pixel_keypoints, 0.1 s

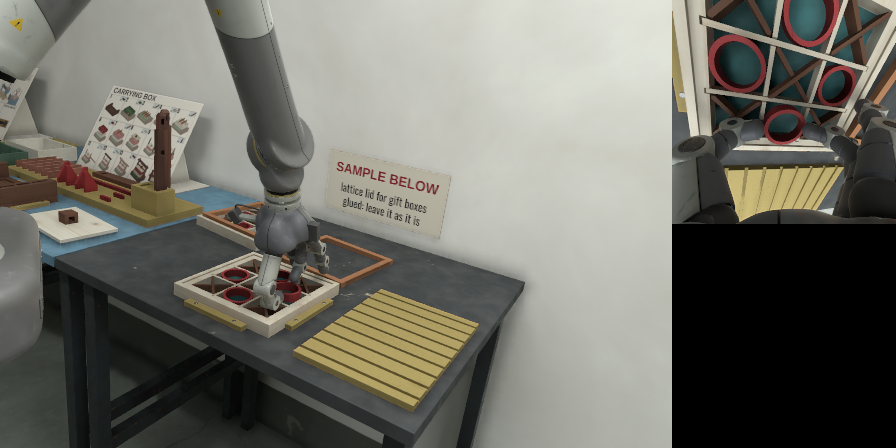R -90 120 936, -2 88 48, 38 -44 81, 46, tips 0 -36 158, 30 99 174, 0 34 160, -30 100 174. Camera 447, 11 -94 -31

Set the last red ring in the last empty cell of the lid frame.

R447512500443609507456586493t500502500i500500500m500497500r500500500
